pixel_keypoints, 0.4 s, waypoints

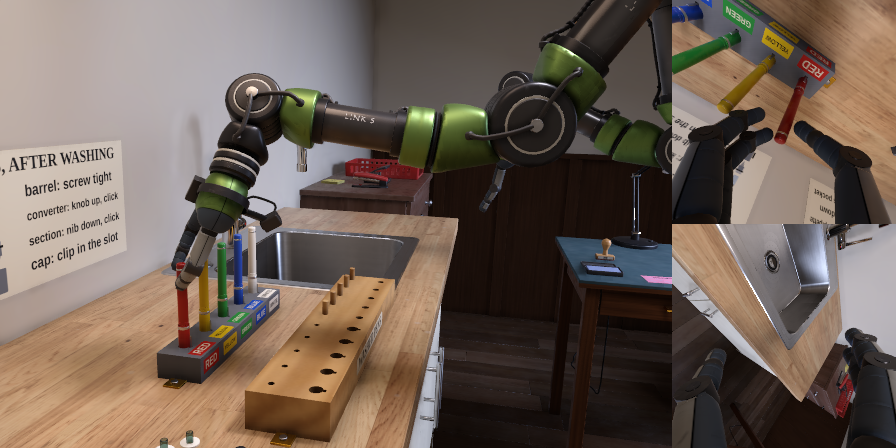R 301 -101 1350, -58 58 57, -53 -80 28, 126, tips 0 -75 146, 12 74 147, -12 74 147. L -202 63 781, -48 80 36, 12 46 -88, 26, tips 0 20 145, 12 -29 148, -12 -19 146. Base. Camera 365, 2 -98 -20

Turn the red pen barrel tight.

R666383499646471499610398499i500500500m500500500 L393455528355580504347558493t500500500i500510498m500500500 B500500500
